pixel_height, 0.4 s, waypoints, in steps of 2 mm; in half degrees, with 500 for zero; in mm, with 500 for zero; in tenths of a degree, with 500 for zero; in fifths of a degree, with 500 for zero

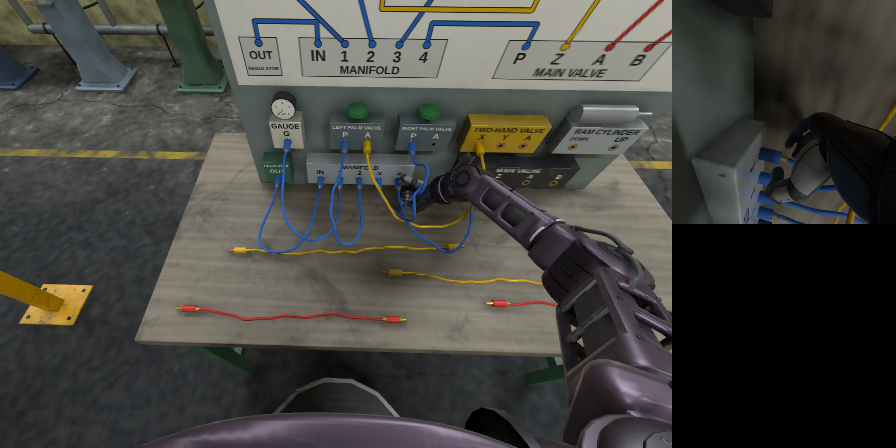R 158 573 496, -78 21 59, 16 98 -13, 18, tips 14 18 90, 14 60 91, 6 36 62, -8 34 55, -18 33 52. Base. Head 2 56. Camera 1445, 0 83 56, 100 0 0

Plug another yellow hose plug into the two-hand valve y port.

R420179469500500500499t500500500i500500500m500500500r500500500l499500500 B500500500
